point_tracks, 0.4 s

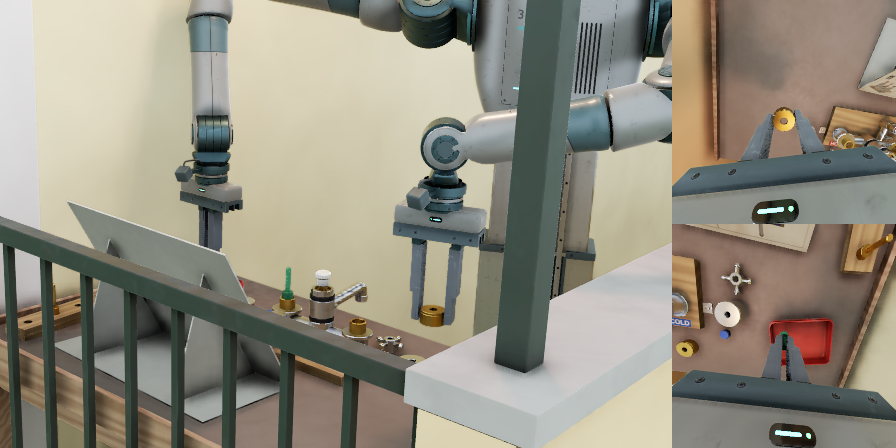R -249 77 2012, -4 96 26, -77 -20 61, 8. L 147 134 1532, -4 96 27, -93 -14 34, 39. Base. Camera 701, 4 -96 -26
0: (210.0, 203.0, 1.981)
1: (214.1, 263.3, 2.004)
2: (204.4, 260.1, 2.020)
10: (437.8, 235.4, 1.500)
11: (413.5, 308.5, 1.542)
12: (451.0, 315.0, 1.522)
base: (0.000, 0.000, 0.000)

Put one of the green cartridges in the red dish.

0: (209.5, 216.3, 1.986)
1: (212.2, 275.8, 2.011)
2: (205.2, 273.4, 2.024)
10: (437.8, 235.3, 1.500)
11: (417.5, 309.1, 1.540)
12: (446.9, 314.2, 1.524)
